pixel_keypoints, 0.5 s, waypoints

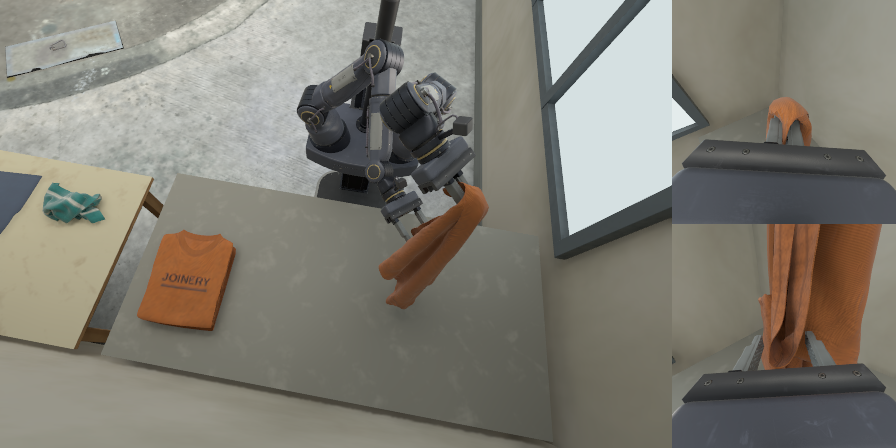R 240 33 938, 49 85 -17, -85 43 -28, 60. L 258 -34 617, 61 78 15, -73 62 -29, 4. Base. Camera 2069, 4 -38 -92

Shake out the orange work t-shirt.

R562466498588513492577522504 L598396501630475501636467499 B500500500
